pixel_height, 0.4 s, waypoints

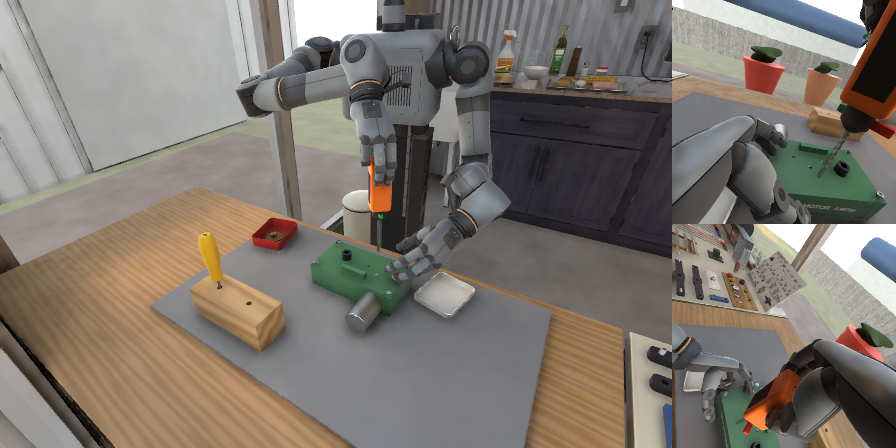R 75 276 629, 0 100 -2, 9 -2 -100, 36, tips 18 19 124, 26 72 125, 6 72 124, -14 43 56. L 115 463 599, -75 61 25, 33 2 94, 80, tips 17 1 124, 28 -95 125, 6 -95 124, -13 -40 66. Camera 548, -2 53 85, 100 4 0

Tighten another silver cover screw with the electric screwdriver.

R339164272501507500484t502532491i499484496m499485495r500500500 L398258081502500499499t500500500i500500501m500501501r500500500
